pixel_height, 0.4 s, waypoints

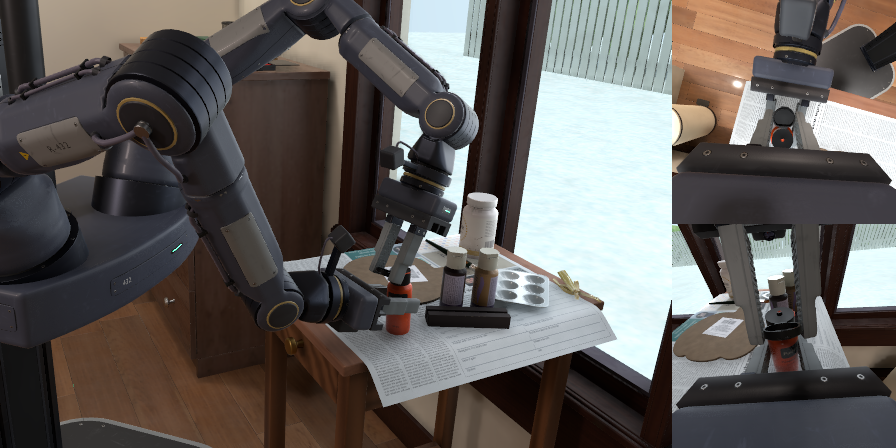R 116 434 875, 81 25 53, 55 0 -83, 35. L 91 379 856, -33 90 -27, -62 0 78, 29. Camera 484, 2 34 94, 100 -5 0

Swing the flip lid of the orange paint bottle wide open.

R400298051501500499530 L387269105501500499519
